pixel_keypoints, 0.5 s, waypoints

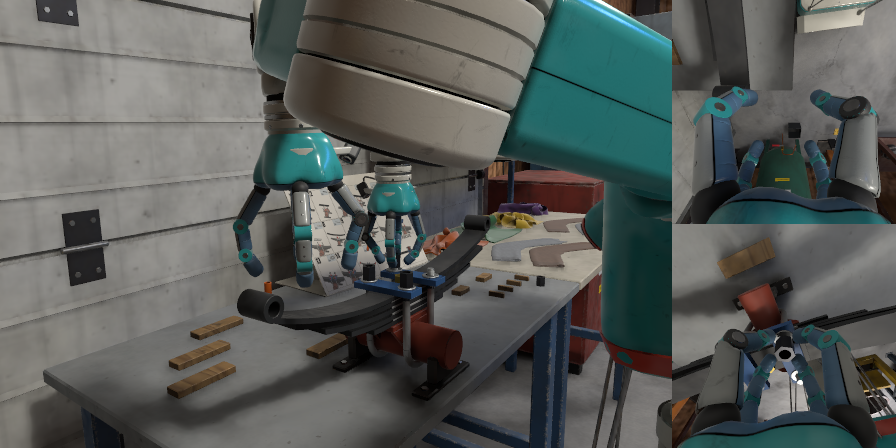R 98 55 860, 3 98 17, 97 1 -24, 30, tips 0 -22 123, 22 0 123, 0 22 123, -22 0 123. L -33 37 511, 4 98 17, 99 -5 10, 77, tips 0 45 123, 45 0 123, 0 -45 123, -45 0 123. Base. Camera 381, -3 -98 -17

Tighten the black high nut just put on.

R557442499548553468566543531i500500499m500500499r499500500 L460373500511550499419559500t500500500i500500500m500500500r500500500 B500500500
